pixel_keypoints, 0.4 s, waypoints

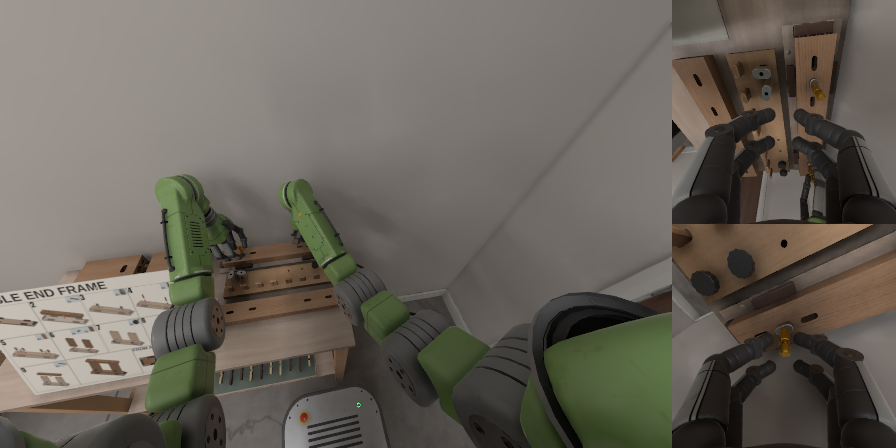R -98 44 827, 4 49 87, -98 -15 13, 21, tips 19 -18 147, 18 18 146, -18 19 146, -18 -18 146. L -314 85 715, 21 63 75, -4 -76 65, 19, tips 19 18 146, 18 -18 146, -18 -18 146, -18 18 146. Base. Camera 1592, 0 -66 -75

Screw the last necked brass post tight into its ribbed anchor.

R467492500477518501468515499t500506500i500495500m500496500r500504500 L379503500i500500500m500500500r500500500 B500500500
